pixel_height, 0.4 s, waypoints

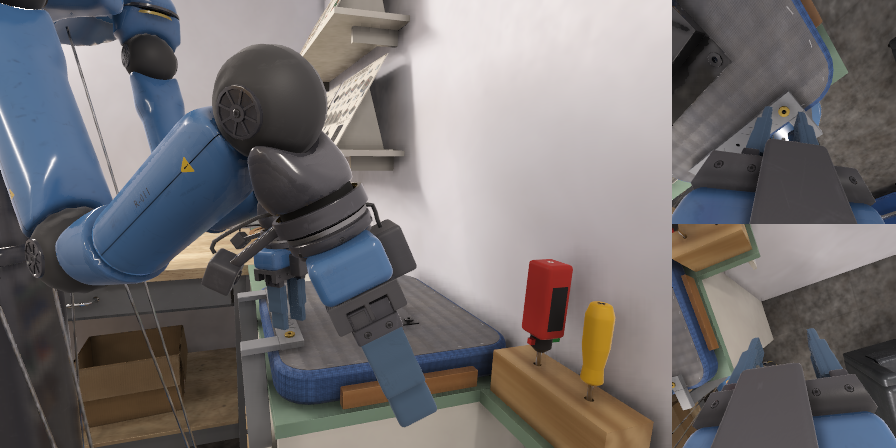R 50 168 276, 42 91 6, 13 0 -99, 64. L -77 267 606, 8 100 -5, -57 1 -82, 34. Base. Camera 368, 0 17 98, 100 -1 0

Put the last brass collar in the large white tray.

R396372200 L289328080500500500500 B500500500
